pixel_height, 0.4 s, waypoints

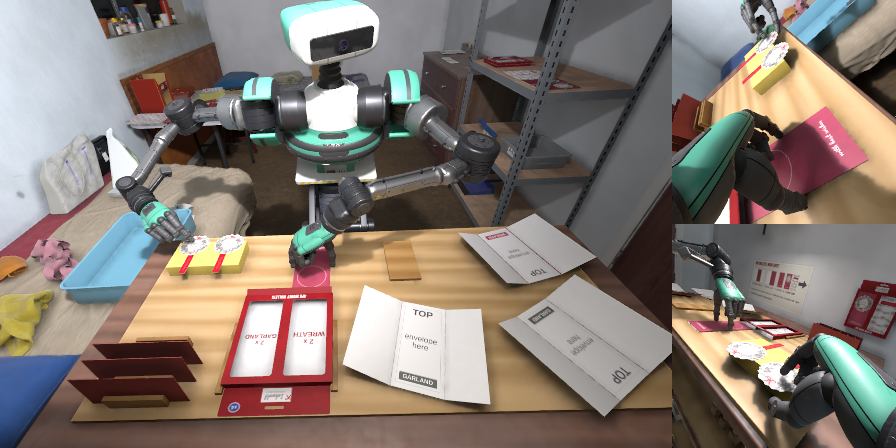R -410 496 619, 63 76 -17, 41 -50 -76, 19, tips 15 23 124, 15 71 126, 6 43 74, -10 41 66, -21 39 60. L -82 519 531, -1 100 0, 100 1 0, 54, tips 14 1 125, 15 -94 125, 6 -44 74, -10 -40 66, -21 -39 59. Base. Camera 542, -3 60 80, 100 5 0

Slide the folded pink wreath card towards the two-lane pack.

R189236046500500500501t500500500i500501500m500500500l500500500 L313253021500500500497t503498500i501502501m500500500r500500500l499500500 B500500500
